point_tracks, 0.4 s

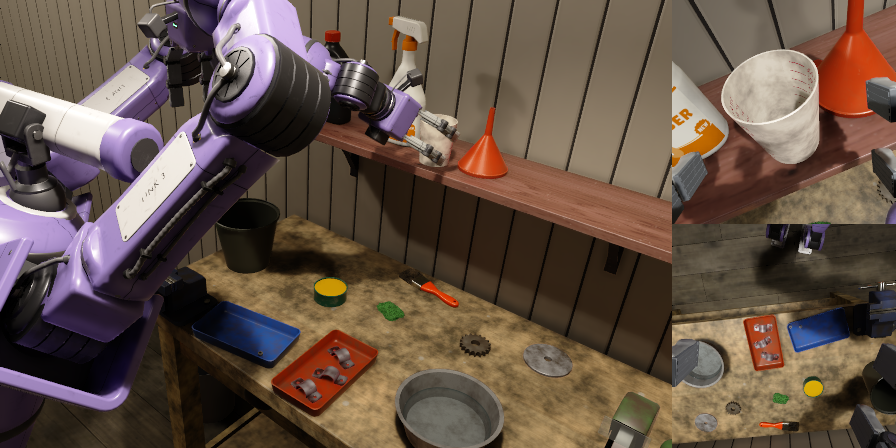R -190 -160 889, -4 87 48, -52 -43 74, 128. L 183 -181 1233, 60 25 76, 62 45 -64, 128. Camera 881, 4 -88 -48
0: (203.5, 34.0, 0.831)
1: (227.7, 131.9, 0.834)
2: (192.1, 102.4, 0.944)
10: (392.6, 113.6, 1.142)
11: (449.5, 149.3, 1.186)
12: (398.5, 124.1, 1.281)

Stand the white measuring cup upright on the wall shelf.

0: (203.4, 34.1, 0.831)
1: (227.6, 131.9, 0.834)
2: (192.1, 102.5, 0.944)
10: (374.6, 112.4, 1.106)
11: (433.7, 149.6, 1.150)
12: (382.4, 123.6, 1.244)
